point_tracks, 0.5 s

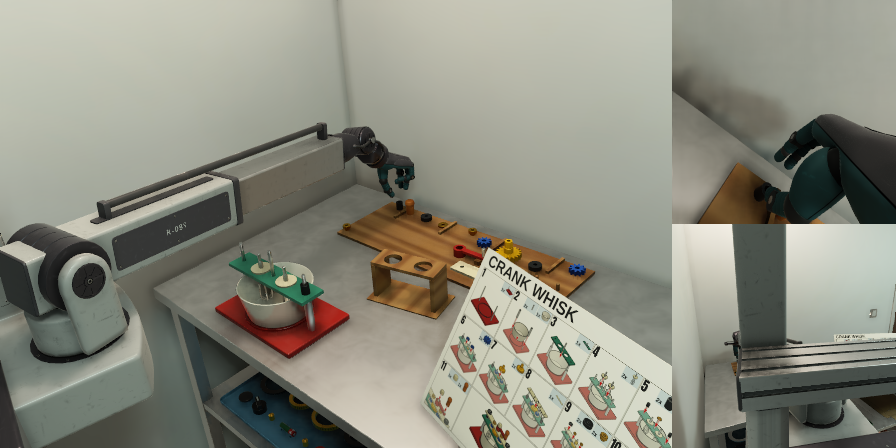R 164 -95 1792, 21 82 53, 72 -49 49, 30, tips 15 25 122, 24 70 123, 7 70 123, -8 31 78, -18 32 70. Base. Camera 1701, -11 -88 -47
0: (389.0, 148.0, 1.729)
1: (389.9, 192.0, 1.780)
2: (402.7, 183.2, 1.805)
3: (0.015, 0.025, 0.122)
4: (0.024, 0.070, 0.123)
5: (0.007, 0.070, 0.123)
6: (-0.008, 0.031, 0.078)
7: (-0.018, 0.032, 0.070)
base: (0.000, 0.000, 0.000)

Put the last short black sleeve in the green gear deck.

0: (389.6, 152.1, 1.729)
1: (390.3, 196.0, 1.781)
2: (403.1, 187.1, 1.806)
5: (0.006, 0.070, 0.123)
6: (-0.009, 0.031, 0.078)
7: (-0.018, 0.032, 0.071)
